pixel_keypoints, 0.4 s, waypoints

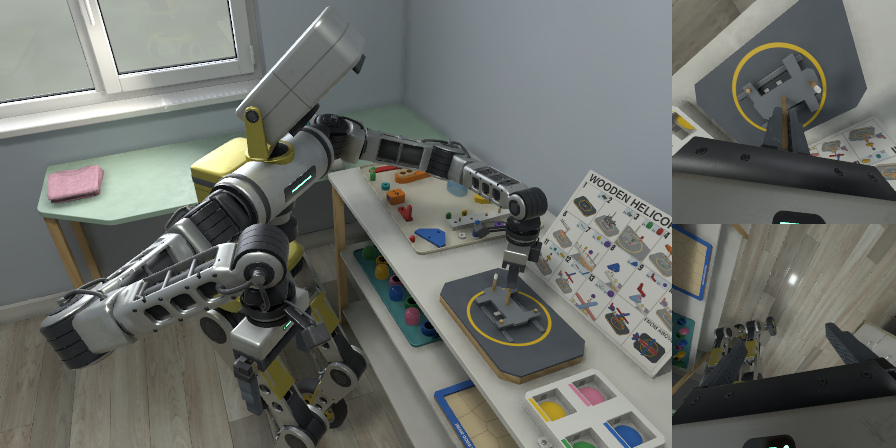R -78 210 721, 4 82 57, -49 51 -70, 110. L 402 130 1171, 4 82 57, 43 -53 73, 7. Base. Camera 917, -4 -82 -57

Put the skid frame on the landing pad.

R434628500 L682520501675576504671590497 B500500500
